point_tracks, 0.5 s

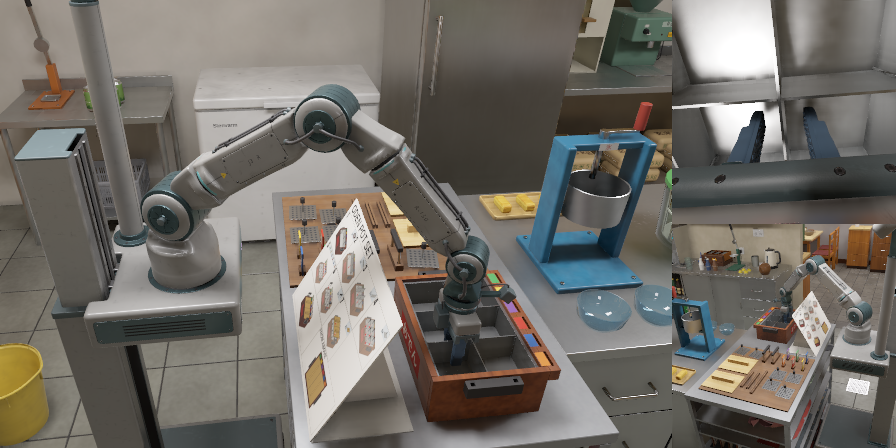R 233 254 1102, -1 85 52, 13 52 -84, 37. Base. Camera 859, 1 -85 -52
0: (459.2, 303.7, 1.039)
1: (447.1, 340.1, 1.126)
2: (456.0, 360.6, 1.078)
base: (0.000, 0.000, 0.000)

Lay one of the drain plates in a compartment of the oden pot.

0: (461.4, 291.7, 1.025)
1: (448.7, 328.8, 1.114)
2: (458.5, 350.7, 1.062)
